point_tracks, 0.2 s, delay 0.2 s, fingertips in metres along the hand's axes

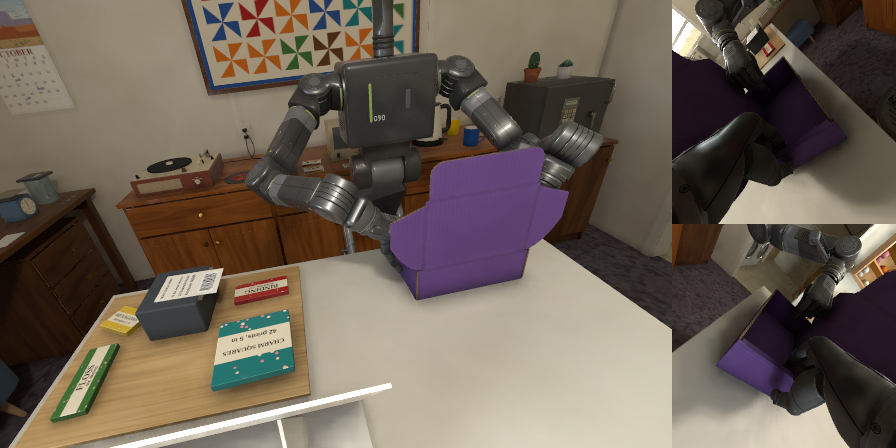R 153 82 652, 30 86 41, 95 -32 -2, 15, tips 15 25 124, 15 69 126, 6 42 69, -10 40 65, -21 39 57. L 368 37 673, 12 90 43, 97 -19 14, 4, tips 15 -33 124, 16 -58 125, 7 -45 62, -10 -43 56, -22 -41 51. Base. Camera 458, -10 -87 -49
0: (395.0, 212.3, 0.602)
1: (399.7, 264.9, 0.652)
2: (415.8, 259.5, 0.652)
3 thumb: (0.015, 0.025, 0.124)
4 index: (0.015, 0.069, 0.126)
5 middle: (0.006, 0.042, 0.069)
6 ring: (-0.010, 0.040, 0.065)
7 little: (-0.021, 0.039, 0.057)
10: (511.2, 187.7, 0.622)
11: (509.2, 238.9, 0.675)
12: (499.4, 241.1, 0.672)
13 thumb: (0.015, -0.033, 0.124)
14 index: (0.016, -0.058, 0.125)
15 middle: (0.007, -0.045, 0.062)
16 ring: (-0.010, -0.043, 0.056)
17 little: (-0.022, -0.041, 0.051)
base: (0.000, 0.000, 0.000)

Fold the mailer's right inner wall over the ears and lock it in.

0: (395.3, 214.3, 0.604)
1: (399.5, 266.4, 0.655)
2: (415.9, 261.0, 0.654)
5 middle: (0.006, 0.045, 0.078)
6 ring: (-0.010, 0.040, 0.066)
7 little: (-0.021, 0.039, 0.059)
10: (511.2, 188.2, 0.622)
11: (510.9, 238.8, 0.675)
12: (497.6, 241.9, 0.671)
13 thumb: (0.015, -0.027, 0.124)
14 index: (0.015, -0.066, 0.125)
15 middle: (0.007, -0.043, 0.071)
16 ring: (-0.010, -0.041, 0.061)
17 little: (-0.021, -0.039, 0.056)
